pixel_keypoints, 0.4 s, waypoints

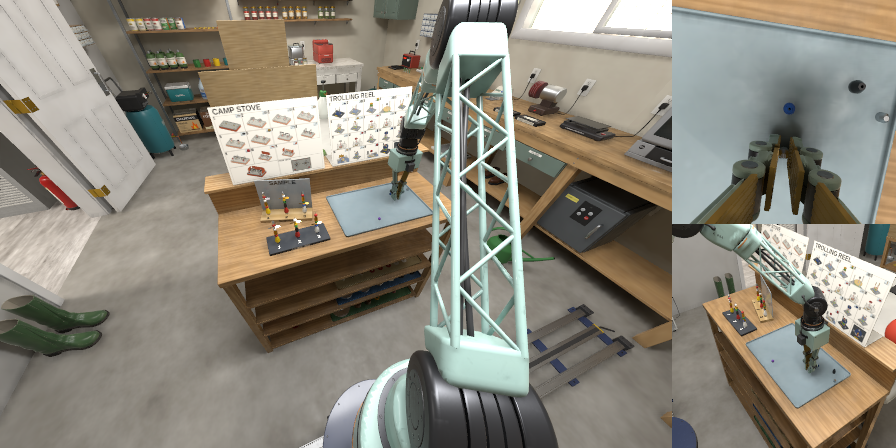R 307 -148 1142, 0 71 70, 94 -24 24, 10. Camera 1582, 0 -71 -70

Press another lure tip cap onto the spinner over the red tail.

R560411445554444451557443448
